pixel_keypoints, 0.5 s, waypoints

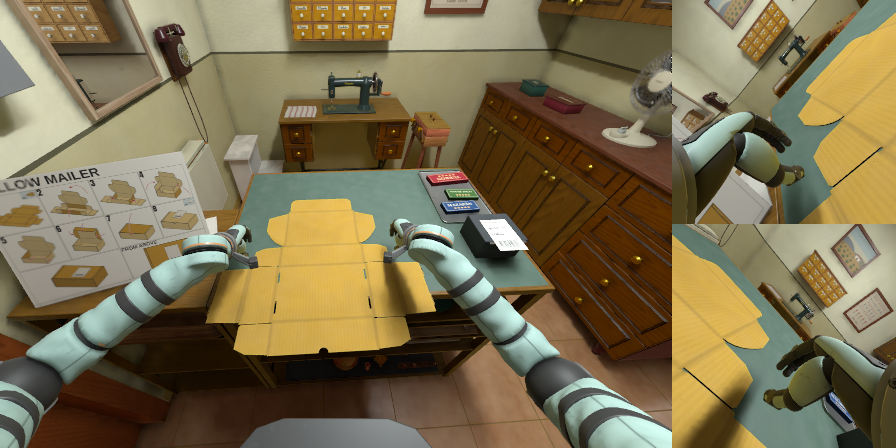R 166 46 679, -1 49 87, -6 -87 49, 30, tips 13 18 104, 18 61 105, 4 60 105. L -244 62 662, -2 49 87, 6 87 -49, 30, tips 12 -18 104, 18 -61 105, 4 -61 105. Base. Head 0 40. Camera 565, 0 -71 -70

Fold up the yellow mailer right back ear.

R574478537564521534562502528t500500500i500500500m500500500 L408482551419530542422502546t501501500i500500500 B468503516 E501500
